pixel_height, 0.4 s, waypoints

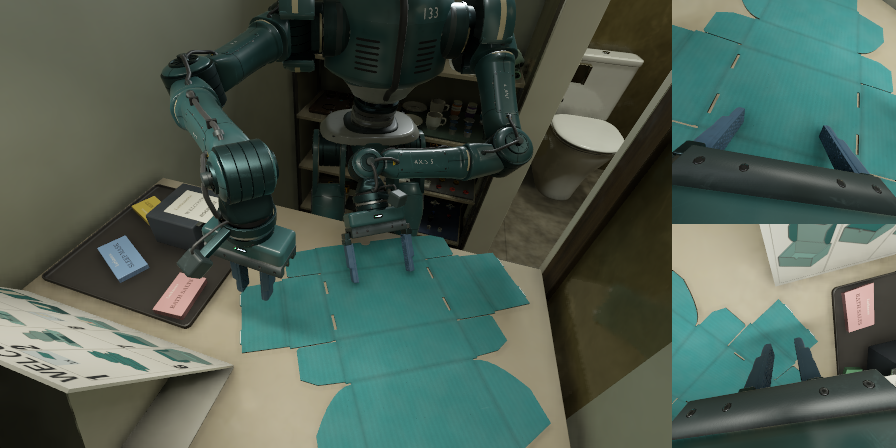R -106 417 318, -6 100 2, -95 -6 32, 30. L 110 511 436, 19 74 -65, -96 0 -28, 105. Base. Camera 529, 3 67 74, 100 -4 0

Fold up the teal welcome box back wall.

R254294092 L392264010502523500501 B500500500
